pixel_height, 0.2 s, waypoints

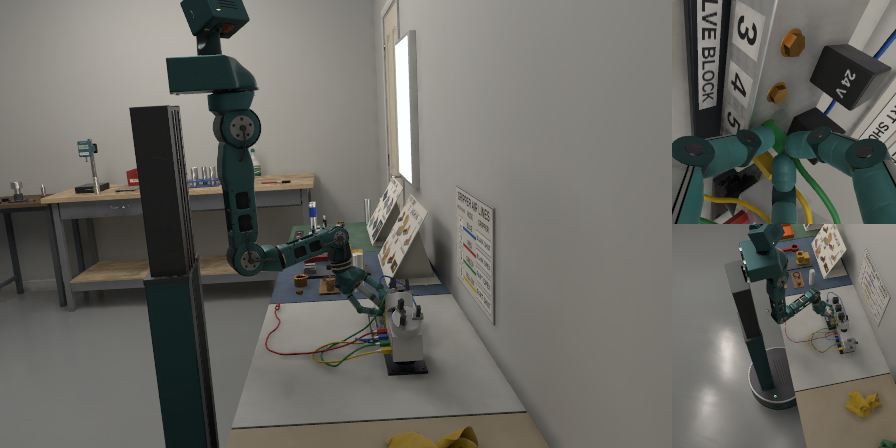R 99 572 1553, 72 64 -26, 61 -76 -22, 9, tips 0 -17 152, 9 5 149, -10 6 149. Base. Camera 646, -1 20 98, 100 6 0

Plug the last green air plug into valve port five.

R381305079500500501491t500500500i488493492m513492492 B500500500
